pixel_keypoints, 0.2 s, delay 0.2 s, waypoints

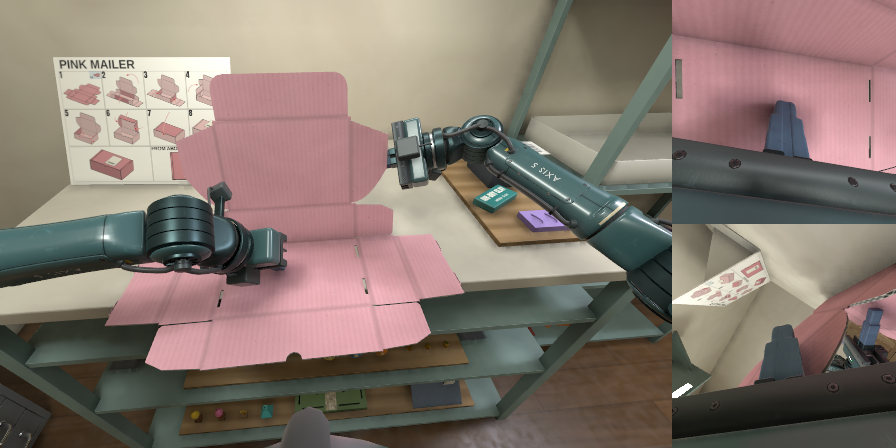R 40 -109 529, -94 14 31, 11 99 -11, 0. L -101 69 488, 30 29 91, 95 -15 -26, 0. Base. Camera 1236, 0 -78 -62

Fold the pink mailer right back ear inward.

R579400608520412605520425601 L401528541448563518438565518 B500500500
